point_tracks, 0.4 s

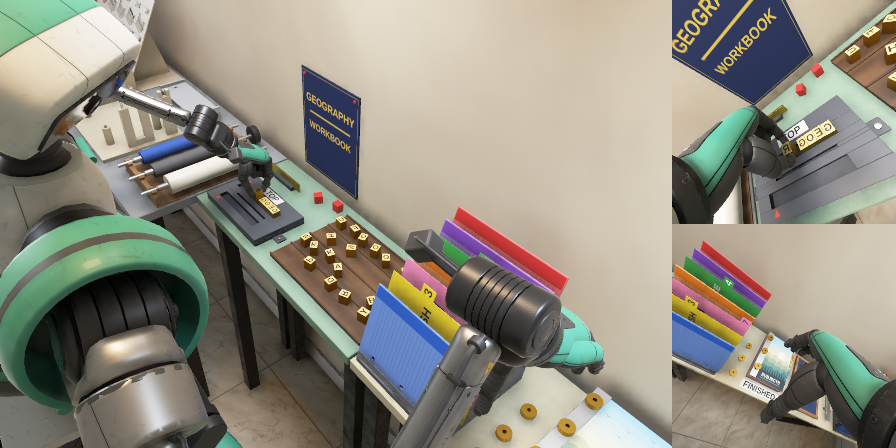R 198 162 575, 0 77 64, 82 -37 44, 96, tips 15 -12 123, 21 106 124, 4 106 125, -13 107 122, -28 104 102. L -181 -79 1242, -2 77 64, -80 37 -47, 6, tips 16 -33 124, 16 -62 125, 7 -45 63, -10 -42 56, -22 -41 51. Base. Camera 1585, 0 -77 -64
0: (549.2, 298.7, 0.498)
1: (482.6, 403.1, 0.549)
2: (555.1, 349.2, 0.600)
3: (0.015, -0.012, 0.123)
4: (0.021, 0.106, 0.124)
5: (0.004, 0.106, 0.125)
6: (-0.013, 0.107, 0.122)
7: (-0.028, 0.104, 0.102)
10: (252.3, 143.7, 1.165)
11: (251.4, 190.4, 1.236)
12: (261.1, 186.6, 1.248)
13: (0.016, -0.033, 0.124)
14: (0.016, -0.062, 0.125)
15: (0.007, -0.045, 0.063)
16: (-0.010, -0.042, 0.056)
17: (-0.022, -0.041, 0.051)
base: (0.000, 0.000, 0.000)

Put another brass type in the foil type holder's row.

0: (549.0, 298.7, 0.498)
1: (482.5, 403.2, 0.549)
2: (555.0, 349.2, 0.600)
10: (253.4, 145.2, 1.164)
11: (253.8, 191.6, 1.236)
12: (261.3, 188.5, 1.246)
13: (0.017, -0.046, 0.120)
14: (0.017, -0.050, 0.121)
17: (-0.021, -0.041, 0.052)
